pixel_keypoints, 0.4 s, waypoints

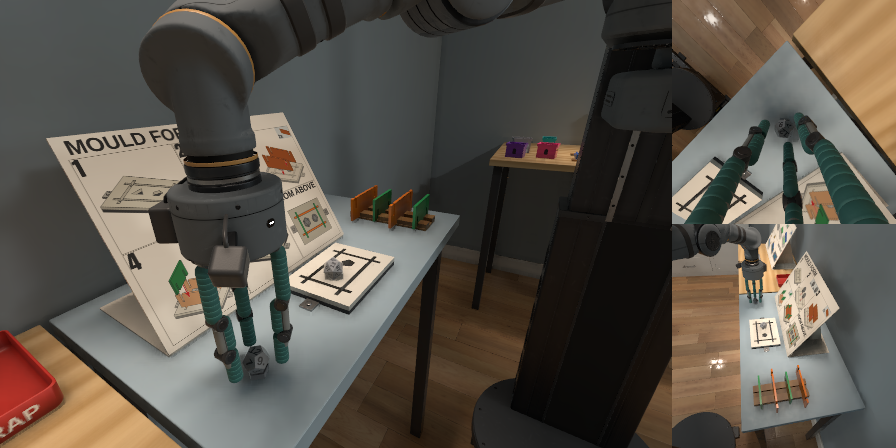R -93 145 369, 4 92 38, -53 34 -77, 45. Camera 307, -3 -92 -39

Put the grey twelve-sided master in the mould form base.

R404561508438671506397726507
